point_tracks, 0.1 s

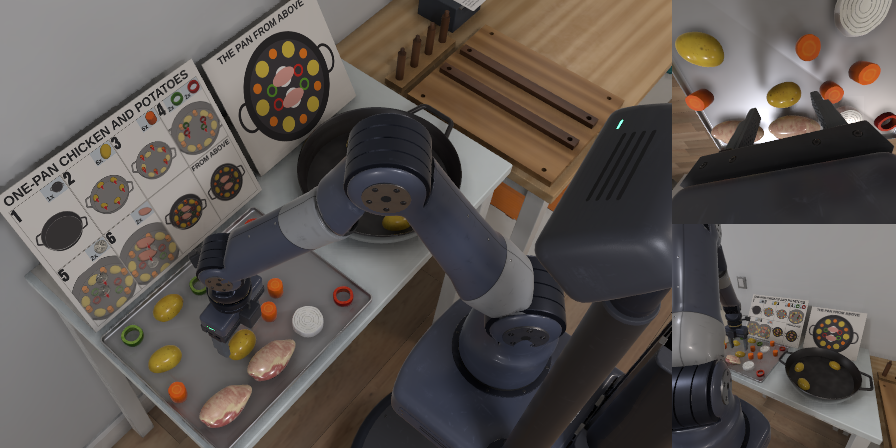R -166 181 1267, -1 56 83, 51 -71 49, 74. Base. Camera 2072, 1 -56 -83
0: (230.0, 295.5, 1.168)
1: (221.0, 351.7, 1.244)
2: (252.9, 308.4, 1.290)
base: (0.000, 0.000, 0.000)

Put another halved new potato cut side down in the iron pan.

0: (231.5, 303.0, 1.188)
1: (222.6, 357.8, 1.264)
2: (253.9, 315.0, 1.310)
